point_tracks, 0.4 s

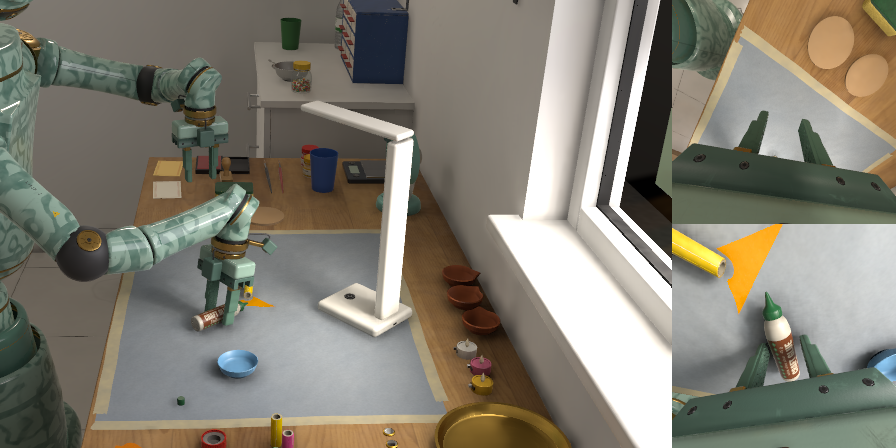R -221 168 1675, -17 94 30, 70 33 -63, 44. L -293 -108 1912, -5 91 42, 89 -15 44, 44. Camera 880, 5 -91 -42
0: (227.1, 252.9, 1.639)
1: (208.0, 305.2, 1.695)
2: (229.0, 318.5, 1.655)
10: (199.0, 120.2, 1.862)
11: (213.5, 171.3, 1.926)
12: (185.5, 175.1, 1.898)

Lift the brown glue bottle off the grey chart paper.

0: (226.8, 254.9, 1.642)
1: (207.9, 307.2, 1.698)
2: (228.8, 320.4, 1.657)
10: (198.9, 120.1, 1.862)
11: (213.5, 171.3, 1.926)
12: (185.5, 175.0, 1.898)
